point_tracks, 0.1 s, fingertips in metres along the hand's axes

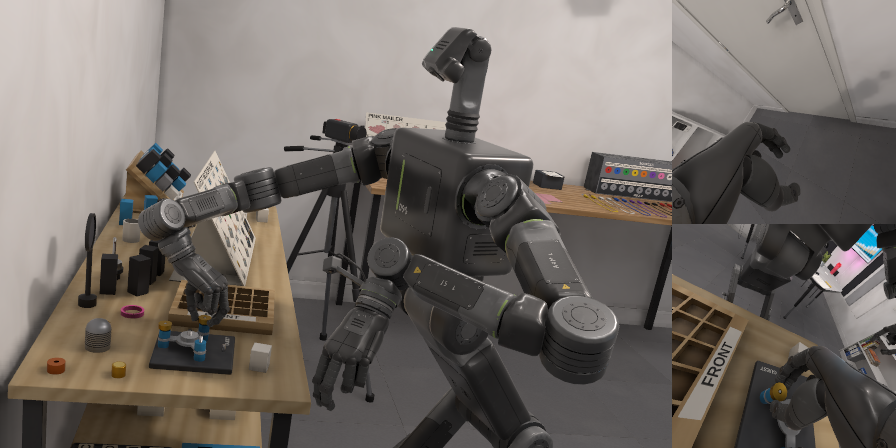R -270 192 1479, -14 95 28, 97 19 -16, 22, tips 15 26 124, 24 63 125, 6 62 125, -10 40 66, -22 40 59. L 0 264 1121, -14 95 27, 50 -17 85, 45, tips 15 -17 124, 24 -77 126, 7 -76 126, -10 -40 66, -22 -39 60. Base. Camera 690, 14 -95 -27
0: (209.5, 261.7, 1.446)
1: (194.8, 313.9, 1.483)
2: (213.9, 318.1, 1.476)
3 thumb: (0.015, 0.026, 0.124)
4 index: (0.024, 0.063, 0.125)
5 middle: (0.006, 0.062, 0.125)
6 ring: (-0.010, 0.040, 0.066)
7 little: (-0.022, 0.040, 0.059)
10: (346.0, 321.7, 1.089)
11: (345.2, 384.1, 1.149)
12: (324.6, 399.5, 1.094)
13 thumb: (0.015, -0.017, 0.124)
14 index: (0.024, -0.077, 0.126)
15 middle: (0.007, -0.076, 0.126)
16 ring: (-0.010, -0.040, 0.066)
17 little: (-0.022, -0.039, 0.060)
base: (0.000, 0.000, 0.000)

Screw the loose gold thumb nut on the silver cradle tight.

0: (209.0, 261.6, 1.447)
1: (199.1, 313.9, 1.486)
2: (208.8, 317.8, 1.474)
3 thumb: (0.016, 0.035, 0.122)
4 index: (0.023, 0.061, 0.125)
5 middle: (0.006, 0.057, 0.124)
6 ring: (-0.010, 0.040, 0.063)
7 little: (-0.021, 0.040, 0.056)
10: (345.9, 321.6, 1.089)
11: (345.2, 383.9, 1.149)
12: (324.5, 399.4, 1.094)
14 index: (0.024, -0.076, 0.125)
15 middle: (0.007, -0.076, 0.125)
16 ring: (-0.010, -0.041, 0.066)
17 little: (-0.021, -0.039, 0.060)
